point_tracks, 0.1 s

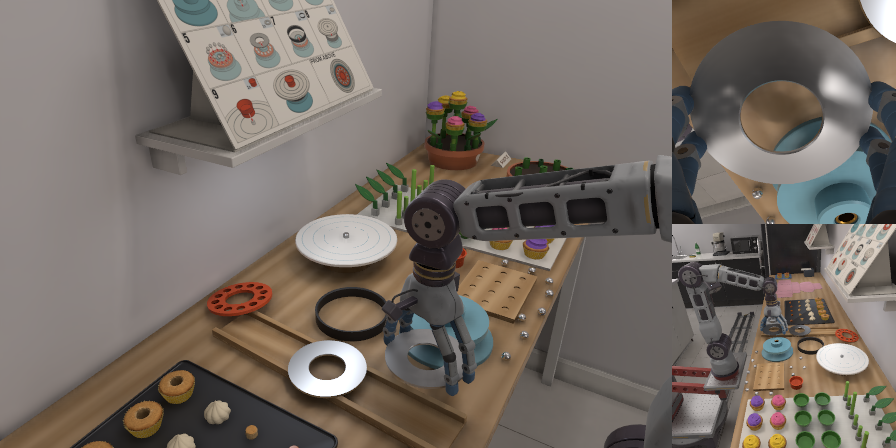R 143 207 840, 1 88 47, -60 -37 71, 120, tips 19 -70 147, 18 65 148, -18 66 148, -18 -69 147. Camera 652, -2 -88 -47
0: (430.9, 291.5, 0.784)
1: (459.2, 379.2, 0.791)
2: (395.2, 331.1, 0.890)
3: (0.019, -0.070, 0.147)
4: (0.018, 0.065, 0.148)
5: (-0.018, 0.066, 0.148)
6: (-0.018, -0.069, 0.147)

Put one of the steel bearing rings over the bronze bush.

0: (440.9, 262.5, 0.816)
1: (460.8, 346.6, 0.824)
2: (413.1, 304.4, 0.921)
3: (0.018, -0.053, 0.151)
4: (0.018, 0.032, 0.150)
5: (-0.018, 0.032, 0.150)
6: (-0.018, -0.031, 0.150)
